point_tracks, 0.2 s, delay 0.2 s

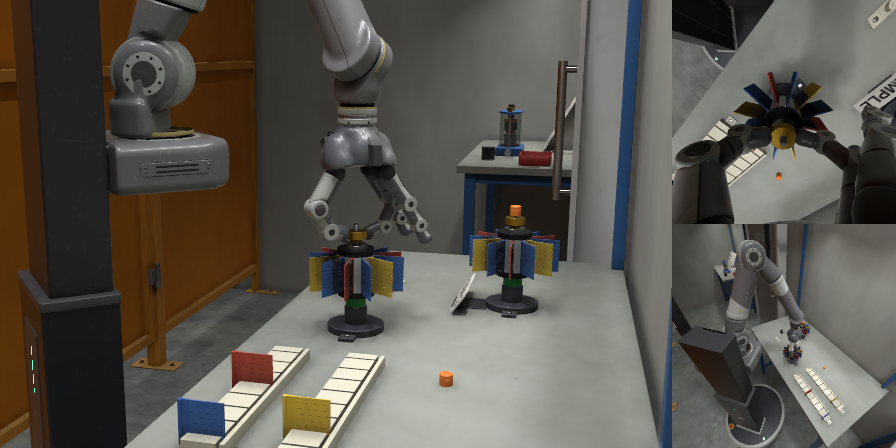R 32 22 1355, 0 98 20, 89 -9 44, 26, tips 0 -26 157, 30 107 171, 0 23 160, -30 105 172. Base. Camera 1296, 0 -98 -20
0: (356.0, 160.3, 1.331)
1: (342.6, 238.4, 1.345)
2: (368.4, 235.5, 1.365)
3: (0.000, -0.026, 0.157)
4: (0.030, 0.107, 0.171)
5: (0.000, 0.023, 0.160)
6: (-0.030, 0.105, 0.172)
base: (0.000, 0.000, 0.000)

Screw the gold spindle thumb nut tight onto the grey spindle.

0: (356.1, 160.6, 1.330)
1: (346.5, 236.5, 1.360)
2: (365.1, 238.3, 1.348)
3: (0.000, -0.016, 0.153)
4: (0.030, 0.101, 0.174)
5: (0.000, 0.006, 0.152)
6: (-0.030, 0.102, 0.173)
